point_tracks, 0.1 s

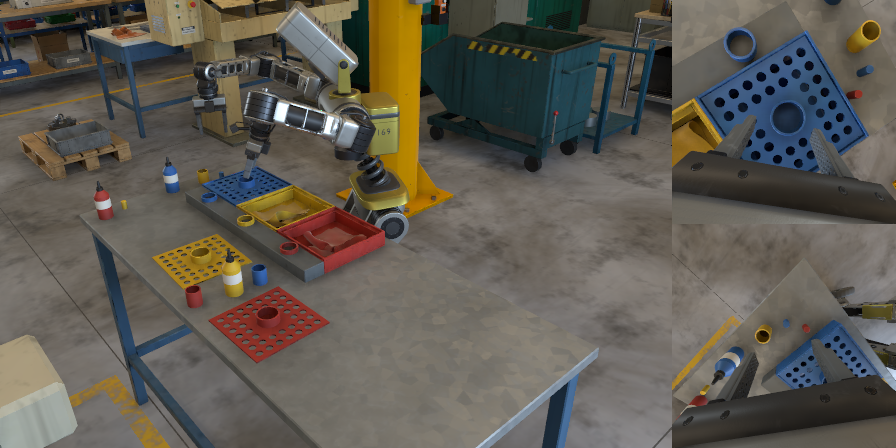R -436 -335 2166, 4 88 47, 99 -12 12, 75. L -291 -184 2052, -30 82 48, 9 -48 87, 76. Base. Camera 904, -4 -88 -47
0: (207.7, 95.7, 2.109)
1: (198.9, 130.1, 2.160)
2: (225.9, 127.5, 2.172)
10: (257.2, 136.7, 1.995)
11: (251.5, 162.9, 2.094)
12: (245.4, 174.2, 2.011)
base: (0.000, 0.000, 0.000)

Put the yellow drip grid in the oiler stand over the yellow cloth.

0: (207.6, 95.9, 2.109)
1: (198.8, 130.2, 2.160)
2: (225.8, 127.6, 2.172)
10: (253.3, 133.5, 1.953)
11: (250.0, 161.1, 2.053)
12: (241.8, 172.0, 1.969)
